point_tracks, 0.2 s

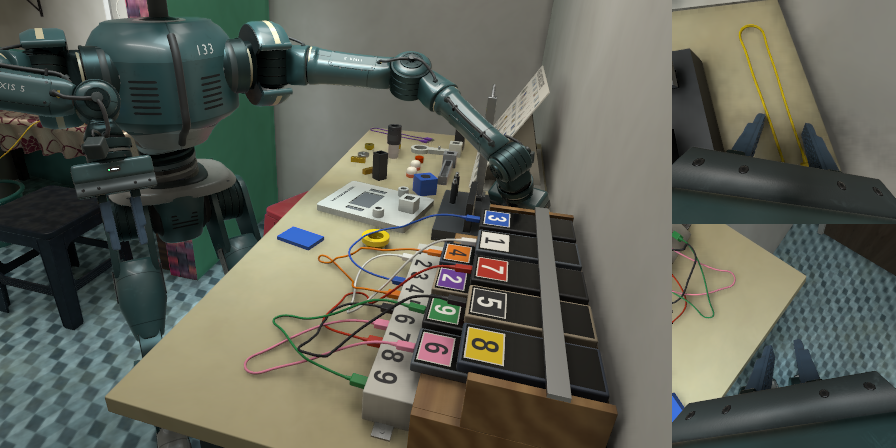R -317 24 757, 19 98 8, -87 21 -44, 28. L 415 4 1087, 40 58 71, 67 34 -66, 52. Base. Camera 503, 1 -89 -45
0: (110.0, 161.1, 0.747)
1: (144.3, 235.1, 0.767)
2: (111.3, 242.1, 0.746)
10: (515.8, 190.6, 1.002)
11: (539.1, 230.7, 1.063)
12: (508.7, 219.5, 1.111)
base: (0.000, 0.000, 0.000)

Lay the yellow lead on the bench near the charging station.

0: (110.3, 161.1, 0.747)
1: (144.6, 235.1, 0.767)
2: (111.6, 242.0, 0.746)
10: (515.4, 192.3, 1.005)
11: (530.0, 229.0, 1.079)
12: (516.5, 224.0, 1.100)
